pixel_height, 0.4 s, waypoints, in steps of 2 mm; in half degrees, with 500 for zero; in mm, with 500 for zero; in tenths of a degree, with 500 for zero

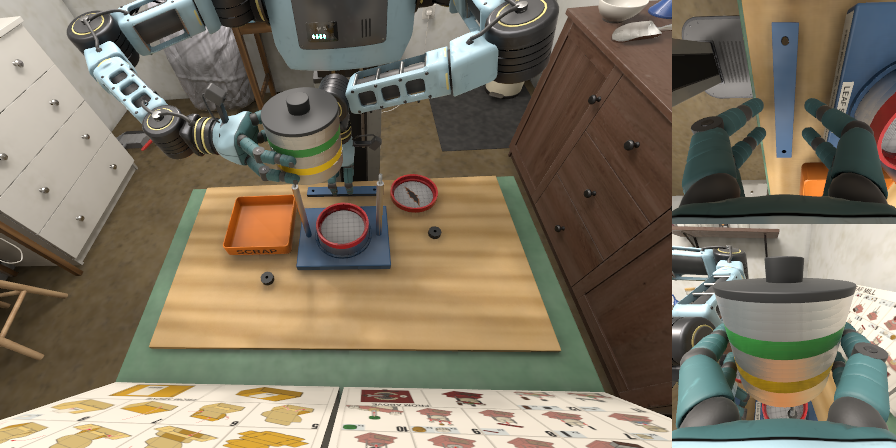R -90 317 394, 98 5 -17, -17 0 -99, 104, tips 19 -59 131, 19 61 132, -19 60 132, -19 -60 132. L -34 549 527, 0 100 0, -6 0 -100, 42, tips 19 29 131, 19 -29 131, -19 -29 131, -19 29 131. Base. Camera 1404, -8 81 59, 100 9 0

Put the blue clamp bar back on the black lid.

R328176507500500500486t499536502i501445498m501448499r501551498 L342180427500500500501t500500500i500500500m500500500r500500500 B500500500
